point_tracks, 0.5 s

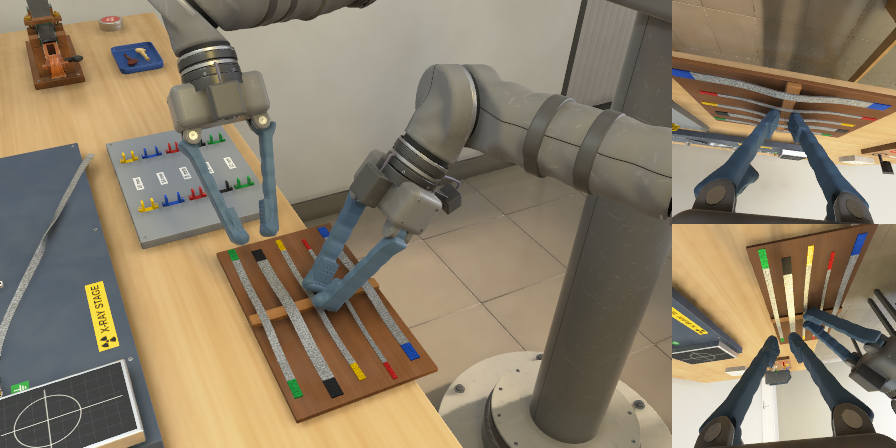R -90 5 702, 26 97 6, 91 -26 34, 16. L -13 74 733, -56 79 26, 41 54 -73, 15. Camera 520, 0 -80 -59
0: (222.4, 119.1, 0.695)
1: (236.0, 231.6, 0.696)
2: (267.7, 222.9, 0.708)
10: (384.8, 204.6, 0.701)
11: (329.4, 298.6, 0.720)
12: (317.0, 279.5, 0.746)

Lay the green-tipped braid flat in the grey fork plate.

0: (238.5, 188.0, 0.666)
1: (251.6, 305.6, 0.666)
2: (284.5, 295.4, 0.679)
10: (384.7, 205.1, 0.702)
11: (327.7, 296.3, 0.725)
12: (318.8, 282.6, 0.743)
